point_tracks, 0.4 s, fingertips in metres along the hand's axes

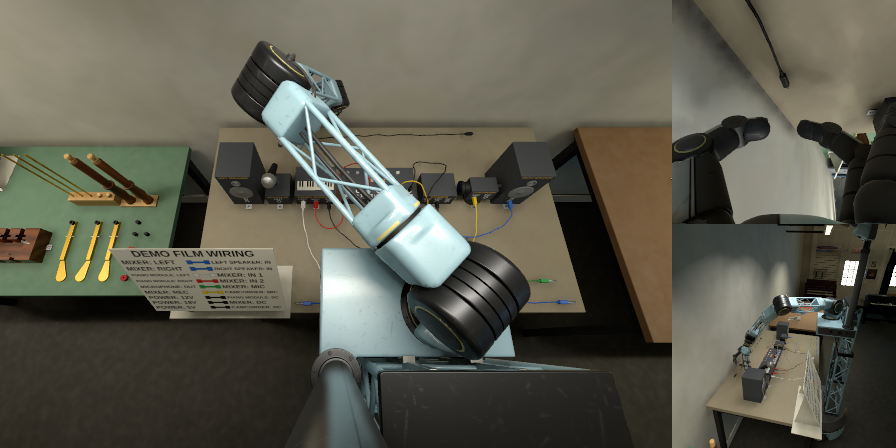R -146 -400 1223, -51 5 86, -40 87 -28, 30, tips 0 -28 158, 30 122 159, 0 25 160, -30 123 158. Base. Head 0 69. Camera 1106, 0 -36 -93
0: (312.1, 113.5, 1.120)
1: (301.5, 119.3, 1.230)
2: (296.2, 128.9, 1.216)
3 thumb: (0.000, -0.028, 0.158)
4 index: (0.030, 0.122, 0.159)
5 middle: (0.000, 0.025, 0.160)
6 ring: (-0.030, 0.123, 0.158)
base: (0.000, 0.000, 0.000)
head: (0.000, 1.200)

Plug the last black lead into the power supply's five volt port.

0: (306.8, 114.7, 1.161)
1: (296.8, 121.8, 1.272)
2: (290.5, 129.8, 1.253)
4 index: (0.030, 0.126, 0.156)
5 middle: (0.000, 0.026, 0.161)
6 ring: (-0.030, 0.126, 0.156)
head: (0.000, 1.198)
